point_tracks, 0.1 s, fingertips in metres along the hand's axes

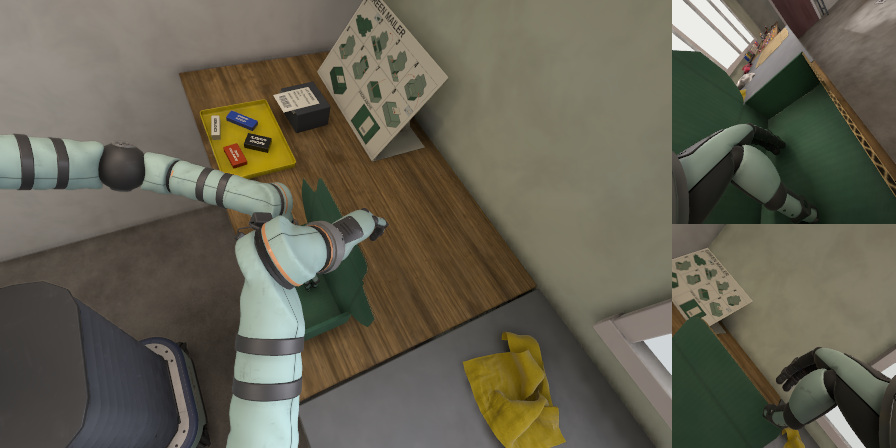R 37 25 555, 17 31 93, 81 -59 5, 28, tips 12 19 104, 17 60 106, 4 60 105. L -93 115 808, -14 51 85, -74 -62 25, 76, tips 13 5 104, 18 -84 105, 3 -84 105. Base. Camera 1557, 14 -51 -85
0: (347.8, 213.2, 0.442)
1: (345.9, 247.6, 0.553)
2: (370.4, 229.7, 0.556)
3 thumb: (0.012, 0.019, 0.104)
4 index: (0.017, 0.060, 0.106)
5 middle: (0.004, 0.060, 0.105)
10: (297.6, 249.7, 0.706)
11: (280.2, 259.4, 0.820)
12: (309.7, 286.8, 0.796)
13 thumb: (0.013, 0.005, 0.104)
14 index: (0.018, -0.084, 0.105)
15 middle: (0.003, -0.084, 0.105)
base: (0.000, 0.000, 0.000)

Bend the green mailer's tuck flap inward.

0: (347.5, 221.8, 0.462)
1: (345.6, 253.5, 0.573)
2: (369.4, 236.1, 0.576)
4 index: (0.018, 0.061, 0.105)
10: (297.4, 251.9, 0.715)
11: (280.3, 261.1, 0.829)
12: (309.6, 288.4, 0.804)
13 thumb: (0.012, 0.005, 0.104)
